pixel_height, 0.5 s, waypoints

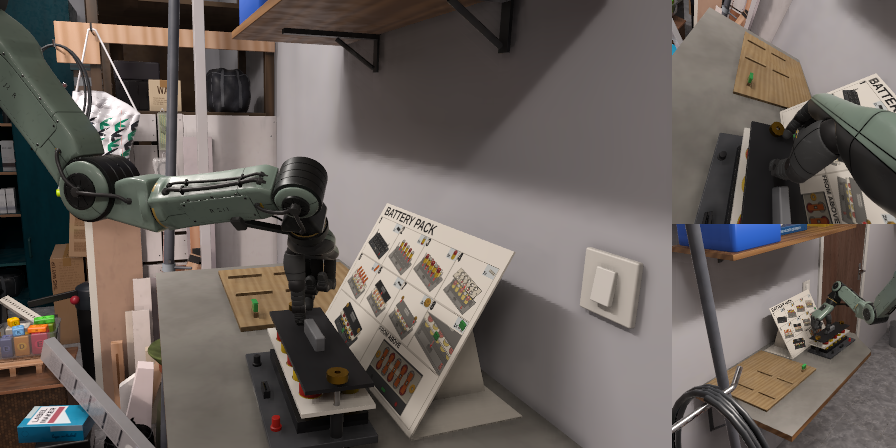R -50 337 891, -1 100 0, 16 0 99, 27, tips 20 26 149, 19 91 150, 8 53 90, -13 49 80. Base. Camera 453, 0 20 98, 100 -2 0

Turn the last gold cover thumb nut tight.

R279307116500500500497t499500500i501493499m500500500r500500500 B500500500
